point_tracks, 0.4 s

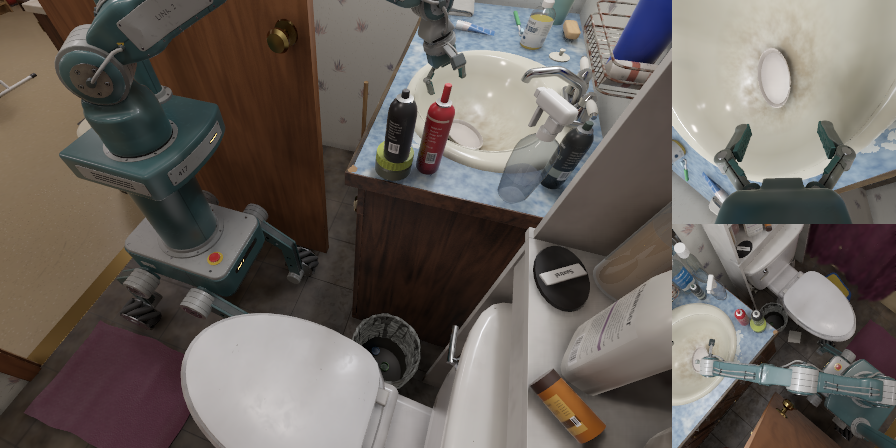R 273 -341 828, 39 58 71, -88 45 12, 70. Base. Camera 889, -2 -61 -79
0: (437.4, 36.9, 0.743)
1: (463.0, 75.2, 0.823)
2: (429.3, 93.6, 0.834)
base: (0.000, 0.000, 0.000)

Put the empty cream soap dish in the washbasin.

0: (437.7, 33.4, 0.737)
1: (463.3, 72.5, 0.817)
2: (429.2, 90.9, 0.828)
